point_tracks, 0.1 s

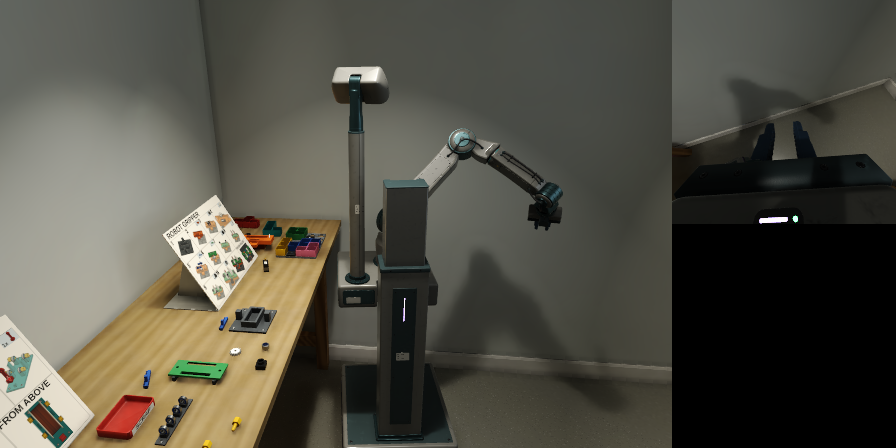R 799 9 1735, 27 49 83, 92 11 -37, 26. Base. Camera 771, -2 -93 -35
0: (544.3, 209.5, 1.636)
1: (534.3, 224.7, 1.743)
2: (547.2, 226.1, 1.727)
base: (0.000, 0.000, 0.000)

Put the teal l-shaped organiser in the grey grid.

0: (544.3, 209.5, 1.636)
1: (534.3, 224.8, 1.743)
2: (547.2, 226.1, 1.726)
base: (0.056, 0.000, 0.001)
